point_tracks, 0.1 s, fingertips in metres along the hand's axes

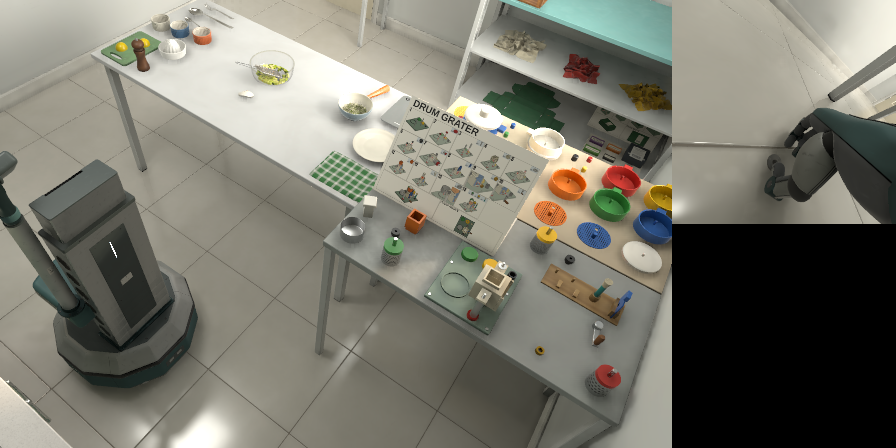R -1125 33 2619, -7 63 78, -27 -76 59, 17, tips 17 25 107, 17 70 108, 6 43 74. Base. Camera 2150, 7 -63 -78
0: (113.3, 214.7, 2.526)
1: (119.7, 232.0, 2.608)
2: (119.6, 226.6, 2.630)
3 thumb: (0.017, 0.025, 0.107)
4 index: (0.017, 0.070, 0.108)
5 middle: (0.006, 0.043, 0.074)
base: (0.000, 0.000, 0.000)

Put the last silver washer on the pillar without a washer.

0: (114.2, 215.4, 2.520)
1: (120.6, 232.8, 2.602)
2: (120.5, 227.3, 2.624)
5 middle: (0.006, 0.044, 0.074)
